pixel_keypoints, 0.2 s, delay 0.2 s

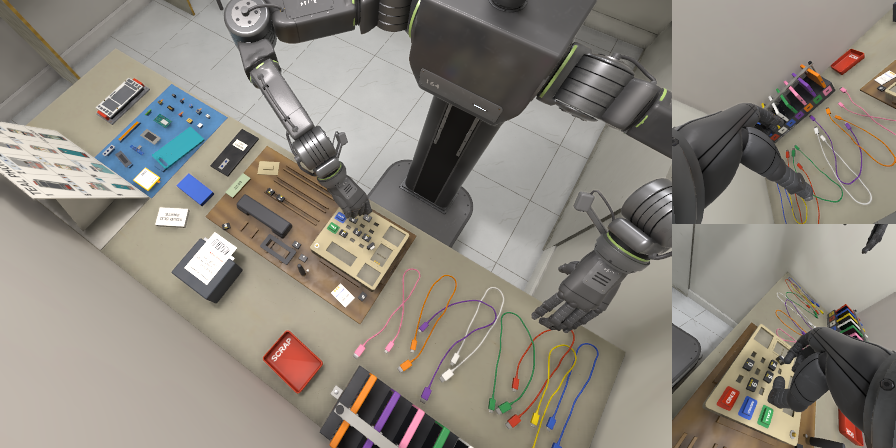R 43 -42 855, 3 36 93, 76 60 -25, 12, tips 14 22 90, 14 57 92, 5 36 62, -8 34 55, -18 33 50. L 365 116 596, 3 36 93, 58 -77 27, 81, tips 13 10 103, 18 -89 104, 3 -90 105, -11 -90 102, -24 -88 86. Base. Camera 1738, -3 -36 -93

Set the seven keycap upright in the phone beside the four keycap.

R503427491500453495508472490t499496500i499503500m500500500r500500499l500500500 L760578500 B500500500
